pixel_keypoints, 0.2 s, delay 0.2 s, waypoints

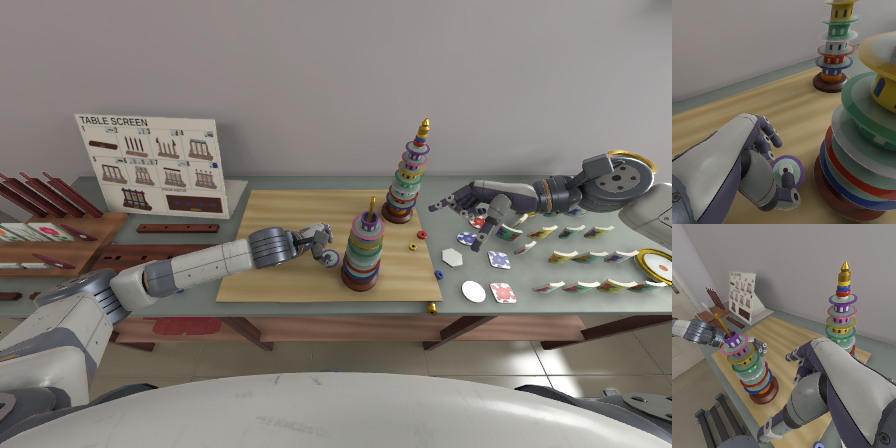R 238 0 454, -66 69 30, -47 -69 55, 70, tips 15 -12 123, 16 101 125, 6 43 74, -10 40 66, -21 39 60. L -15 75 629, 47 58 66, -10 78 -61, 23, tips 16 -20 106, 17 -73 108, 7 -43 74, -10 -40 66, -22 -39 60. Base. Head 0 52. Camera 599, 0 -62 -79

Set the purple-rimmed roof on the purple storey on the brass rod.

R667433499634525495599476503t500500500i500504498m499500500r500500500l500500500 L470508524493554519494532525t500501500i500500500m500500500r500501500l501500500 B500500500 E500500
